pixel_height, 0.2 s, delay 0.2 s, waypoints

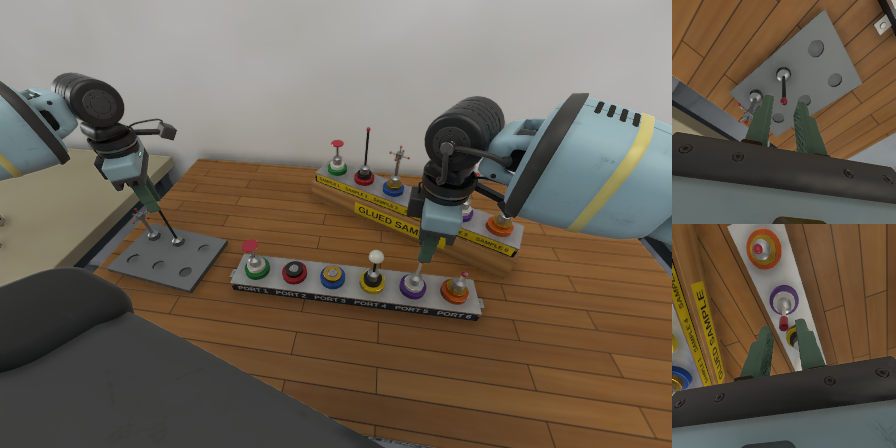R 155 362 304, 2 100 0, -28 0 -96, 27. L -386 374 441, 1 100 0, 40 -1 -92, 25. Base. Head 24 45. Camera 519, 0 71 71, 100 0 0

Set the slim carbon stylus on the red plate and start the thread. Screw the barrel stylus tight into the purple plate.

R420261116 L161214105499500500500 B500500500 E499500
